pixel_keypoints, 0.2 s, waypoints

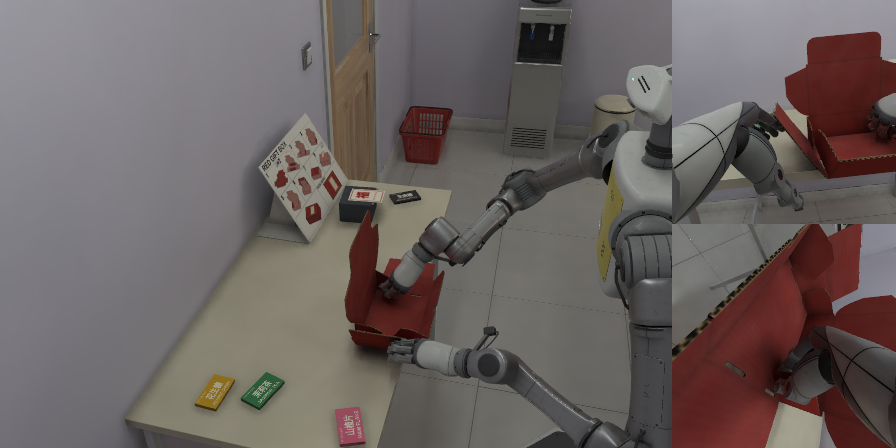R 154 195 1862, -44 45 78, -48 61 -63, 0, tips 17 40 134, 21 54 134, 7 52 134, -11 49 129. L 192 319 1582, -28 31 91, 92 34 17, 99, tips 9 6 134, 25 -109 136, 6 -108 136, -11 -109 131. Base. Camera 2064, -5 -83 -55

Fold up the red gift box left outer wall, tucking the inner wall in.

R575579504554599504551607504t505535483i500485493m498494497r500499500 L601644536596678528557654527t500500500i500500500m500500500r500500500 B500501500
